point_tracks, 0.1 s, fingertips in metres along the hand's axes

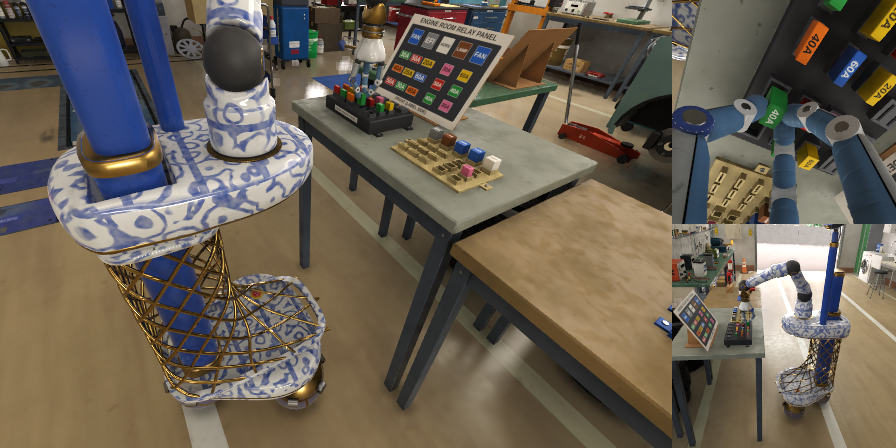R 88 -398 980, -8 77 63, 85 -28 45, 7, tips 0 -23 146, 5 3 146, -5 3 146. Base. Camera 1254, 7 -77 -63
0: (369.5, 47.7, 0.905)
1: (360.3, 92.2, 0.974)
2: (367.4, 91.3, 0.986)
3 thumb: (0.000, -0.023, 0.146)
4 index: (0.005, 0.003, 0.146)
5 middle: (-0.005, 0.003, 0.146)
base: (0.000, 0.000, 0.000)

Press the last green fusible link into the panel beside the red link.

0: (369.4, 48.9, 0.907)
1: (357.0, 93.7, 0.971)
2: (370.3, 92.0, 0.994)
3 thumb: (0.000, 0.005, 0.131)
4 index: (-0.026, -0.015, 0.116)
5 middle: (0.027, -0.016, 0.115)
